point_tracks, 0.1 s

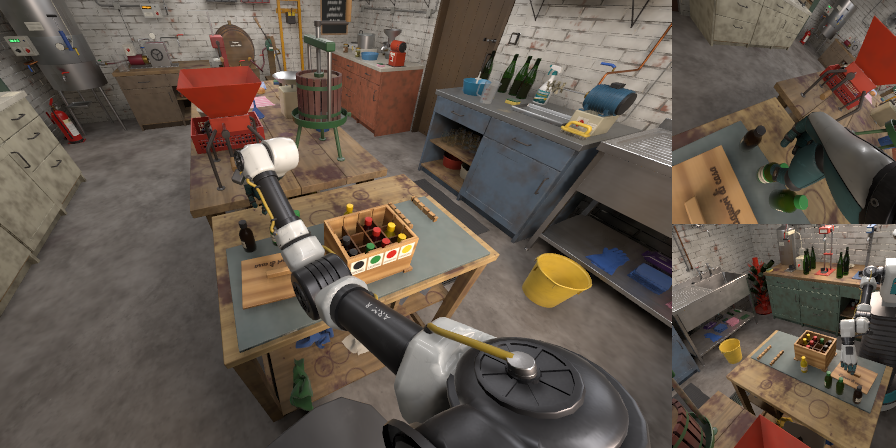R -227 -50 734, -5 77 64, -75 -45 48, 18, tips 15 24 124, 15 70 126, 7 43 74, -10 41 66, -21 39 60. Base. Head -35 40. Camera 663, 2 -74 -67
0: (251.9, 169.8, 0.657)
1: (262.5, 209.0, 0.725)
2: (254.8, 203.6, 0.743)
3: (0.015, 0.024, 0.124)
4: (0.015, 0.070, 0.126)
5: (0.007, 0.043, 0.074)
6: (-0.010, 0.041, 0.066)
7: (-0.021, 0.039, 0.060)
base: (0.000, 0.000, 0.000)
head: (-0.603, 0.706)

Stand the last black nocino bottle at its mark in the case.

0: (251.9, 169.7, 0.657)
1: (262.5, 208.9, 0.725)
2: (254.8, 203.5, 0.743)
3: (0.016, 0.024, 0.124)
4: (0.016, 0.070, 0.126)
6: (-0.010, 0.041, 0.065)
base: (0.017, 0.017, -0.015)
